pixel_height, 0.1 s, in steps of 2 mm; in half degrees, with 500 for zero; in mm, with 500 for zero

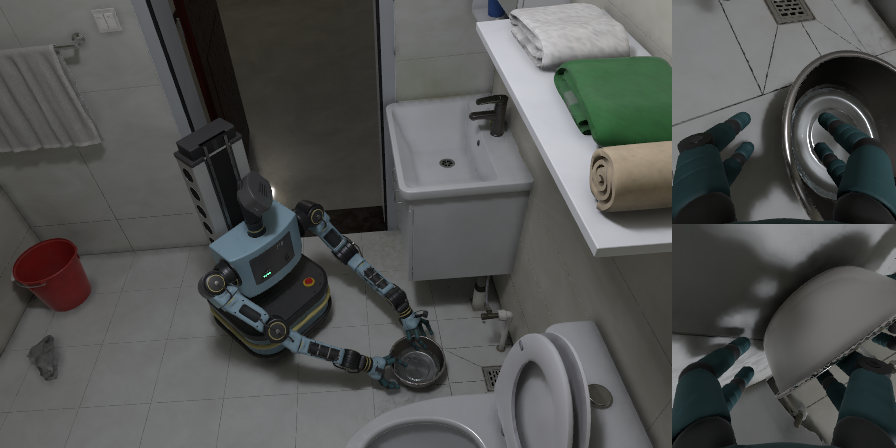R 66 1807 1017, 82 58 0, 39 -56 73, 70, tips 19 -43 131, 19 43 131, -19 42 131, -19 -43 131. L 184 1802 1162, 48 77 -42, -42 -21 -88, 70, tips 19 43 131, 19 -43 131, -19 -42 131, -19 43 131. Camera 1861, -7 69 72, 100 10 0

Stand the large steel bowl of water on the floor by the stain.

R396371033500488500499t500500500i500500500m500500500r500499500 L422333043495498493500t500500500i500500500m500500500r500501500
